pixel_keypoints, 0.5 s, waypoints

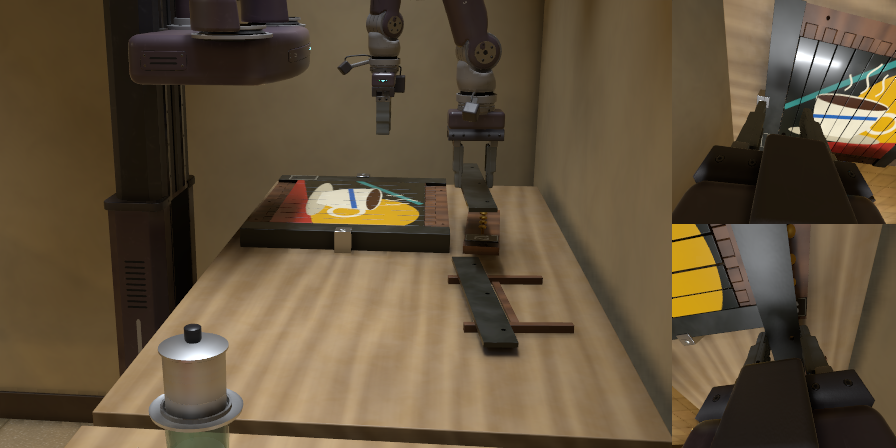R 242 -78 1510, 0 97 26, 100 1 -7, 44. L 106 -215 1905, 0 96 27, -11 27 -96, 50. Base. Camera 456, 0 -96 -26

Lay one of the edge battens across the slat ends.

R606305617590395616618395616 L547273500 B500500500
